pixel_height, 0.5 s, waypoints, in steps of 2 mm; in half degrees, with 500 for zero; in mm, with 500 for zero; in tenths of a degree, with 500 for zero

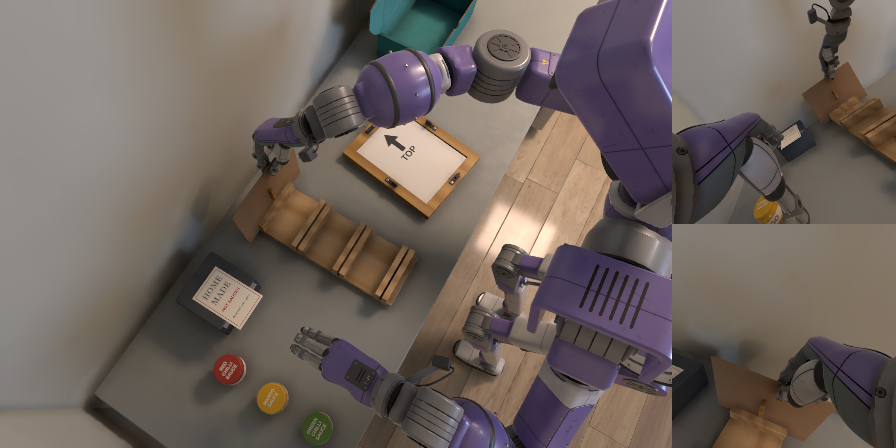R -144 833 424, -20 94 -28, -85 -3 52, 0, tips 14 43 124, 20 55 125, 5 54 125, -10 36 63. L -24 851 80, -36 91 21, 78 42 -46, 96, tips 15 12 123, 21 -106 124, 4 -106 125, -13 -107 122. Base. Camera 1806, -2 94 35, 100 2 0

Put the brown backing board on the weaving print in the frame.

R268164495500500500501t506538478i499482492m500481489r500497502 L330351477 B500500500
